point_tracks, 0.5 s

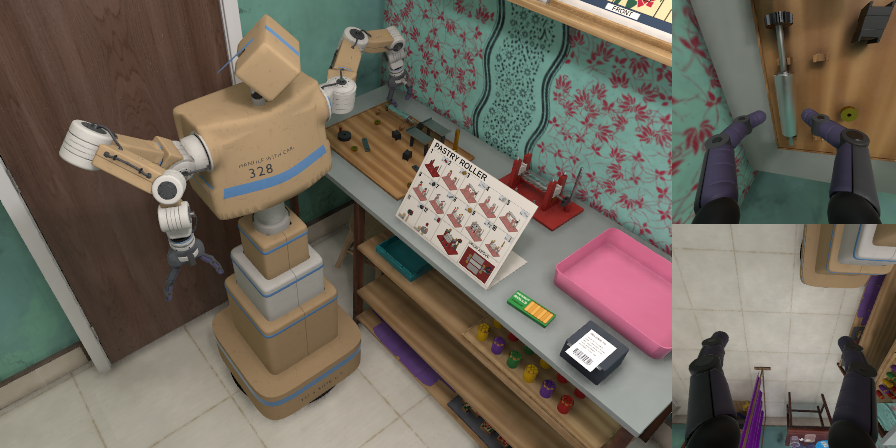R -367 152 1459, 2 72 69, 80 -42 42, 126, tips 0 -74 146, 0 74 147. L 268 -506 2307, 21 60 77, -81 55 -20, 41, tips 0 29 146, 0 -29 147. Base. Camera 1345, -2 -72 -69
0: (184.2, 249.9, 1.376)
1: (167.5, 295.1, 1.428)
2: (218.5, 268.7, 1.490)
3: (0.000, -0.074, 0.146)
4: (0.000, 0.074, 0.147)
10: (396.5, 76.4, 2.214)
11: (394.4, 103.5, 2.301)
12: (406.1, 95.9, 2.313)
13: (0.000, 0.029, 0.146)
14: (0.000, -0.029, 0.147)
base: (0.000, 0.000, 0.000)

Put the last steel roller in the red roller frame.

0: (184.3, 250.0, 1.376)
1: (167.5, 295.2, 1.428)
2: (218.6, 268.8, 1.490)
10: (393.9, 80.6, 2.235)
11: (392.4, 107.3, 2.322)
12: (403.4, 99.2, 2.336)
13: (0.000, 0.029, 0.145)
